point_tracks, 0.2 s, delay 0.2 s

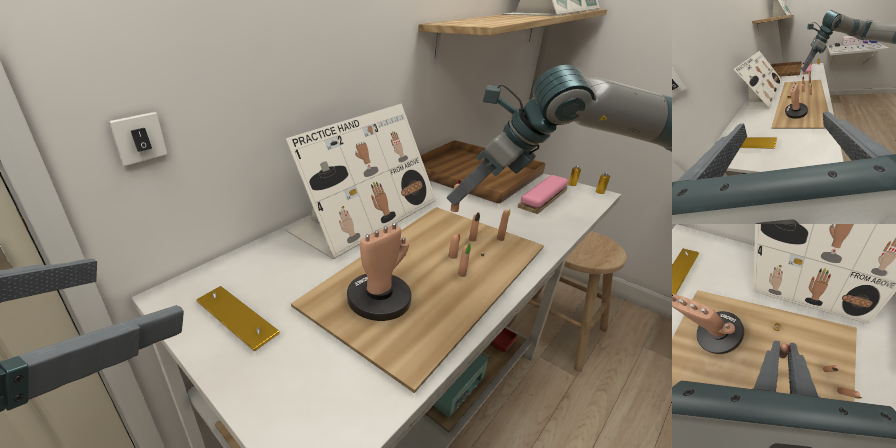R 247 -58 806, -41 55 73, 62 -41 66, 15. L -203 68 376, 52 -10 85, 84 26 -48, 128. Base. Camera 555, -3 -86 -51
0: (498.4, 154.4, 0.719)
1: (452.9, 197.5, 0.795)
2: (460.0, 191.3, 0.818)
10: (-49.8, 338.2, 0.274)
11: (169.9, 324.0, 0.340)
12: (79.3, 269.9, 0.412)
base: (0.000, 0.000, 0.000)

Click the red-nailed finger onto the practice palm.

0: (483.4, 138.0, 0.700)
1: (438.2, 187.4, 0.762)
2: (439.3, 183.0, 0.778)
10: (-50.1, 338.5, 0.274)
11: (169.8, 324.2, 0.340)
12: (79.1, 269.9, 0.412)
